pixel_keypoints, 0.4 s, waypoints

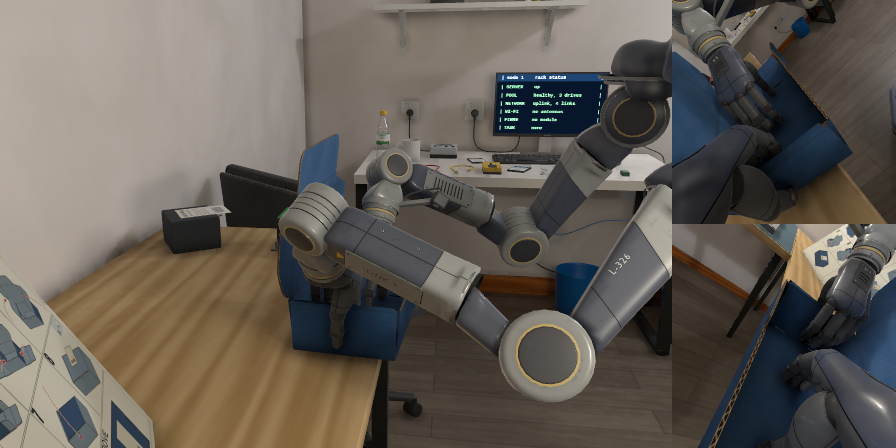R 64 134 1067, 0 96 27, -39 25 -89, 75, tips 15 2 124, 21 92 125, 4 92 125, -12 92 122, -28 93 107. L 6 163 918, -6 95 29, -25 27 -93, 28, tips 15 -35 124, 21 -78 125, 4 -78 125, -13 -76 121, -28 -72 109. Base. Camera 1238, -1 -96 -27

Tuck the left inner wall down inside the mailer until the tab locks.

R537524501546607504526641501t499499500i500500500m499508501r500500500 L507549500501668514504659486t504465481i500522496m500513497r500507499l501499500 B500500500
